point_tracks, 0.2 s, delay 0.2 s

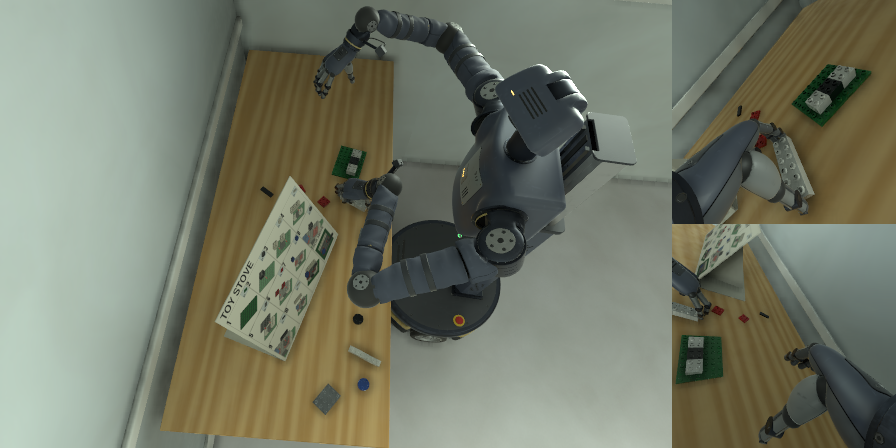R 5 -446 1308, -4 44 90, -83 48 -27, 96, tips 15 -12 123, 21 106 124, 4 106 125, -13 107 122, -28 104 102. L 62 -83 1335, -4 43 90, 86 47 -19, 92, tips 15 8 124, 24 -99 126, 6 -99 125, -10 -40 65, -22 -39 59. Base. Camera 1186, 4 -43 -90
0: (338.1, 56.6, 1.200)
1: (351.1, 79.5, 1.324)
2: (321.5, 93.4, 1.293)
3: (0.015, -0.012, 0.123)
4: (0.021, 0.106, 0.124)
5: (0.004, 0.106, 0.125)
6: (-0.013, 0.107, 0.122)
7: (-0.028, 0.104, 0.102)
10: (356.6, 178.8, 1.227)
11: (368.3, 205.8, 1.324)
12: (339.1, 190.3, 1.346)
13: (0.015, 0.008, 0.124)
14: (0.024, -0.099, 0.126)
15: (0.006, -0.099, 0.125)
16: (-0.010, -0.040, 0.065)
17: (-0.022, -0.039, 0.059)
base: (0.000, 0.000, 0.000)

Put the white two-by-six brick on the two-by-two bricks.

0: (338.1, 56.6, 1.201)
1: (351.1, 79.5, 1.324)
2: (321.5, 93.4, 1.293)
10: (356.7, 178.5, 1.226)
11: (366.1, 204.3, 1.325)
12: (341.3, 191.2, 1.343)
13: (0.016, -0.031, 0.126)
14: (0.023, -0.081, 0.128)
15: (0.006, -0.080, 0.124)
16: (-0.010, -0.040, 0.060)
17: (-0.020, -0.040, 0.055)
